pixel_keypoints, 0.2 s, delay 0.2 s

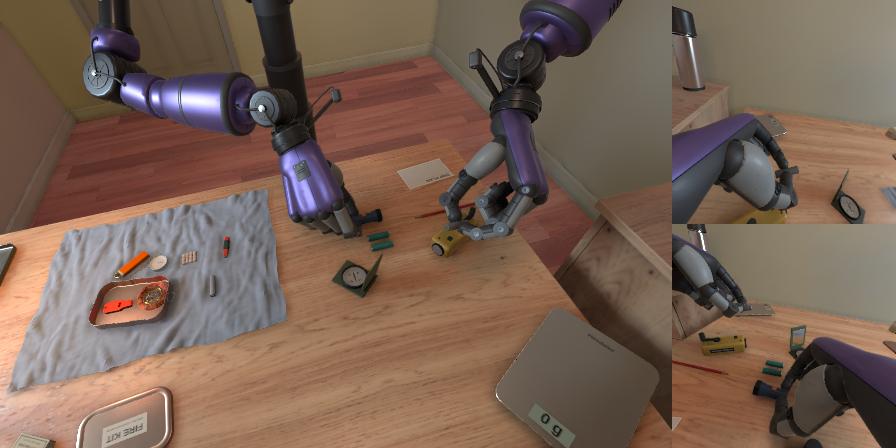R 51 -3 872, 52 52 68, 10 75 -65, 5, tips 29 59 195, 31 103 198, 11 79 109, -18 75 98, -39 73 89. L 242 6 688, -59 71 38, -46 -68 57, 0, tips 29 -64 196, 31 -97 198, 12 -78 110, -18 -75 98, -39 -73 89. Camera 672, -7 -64 -76

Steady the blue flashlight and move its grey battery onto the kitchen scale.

R494456500518493497520500503t500507498i501493497m500500500r499500500l501500500 L703475424652549419665562414t501495498i501506497m500500500r499500500l501500500
